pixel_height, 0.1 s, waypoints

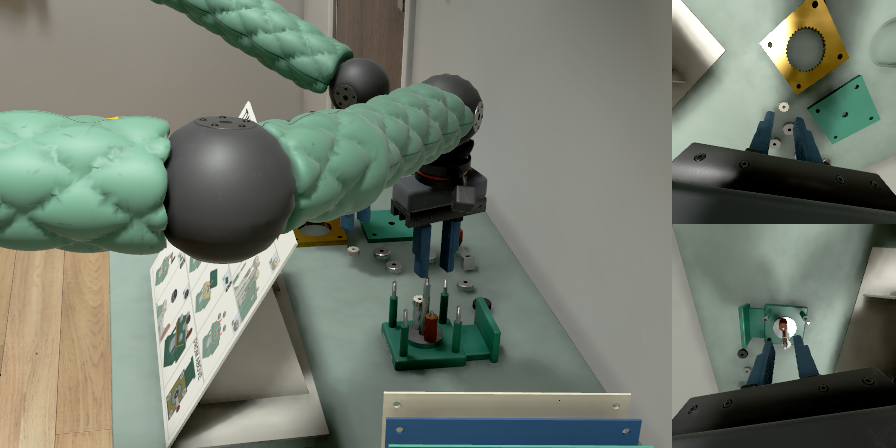R 141 704 1238, 0 100 0, -90 0 -45, 27. L 47 781 1510, 0 100 0, 65 -1 76, 28. Camera 845, 1 46 89, 100 -2 0

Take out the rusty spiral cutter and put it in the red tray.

R433285108500501499500 L355217063500500500500
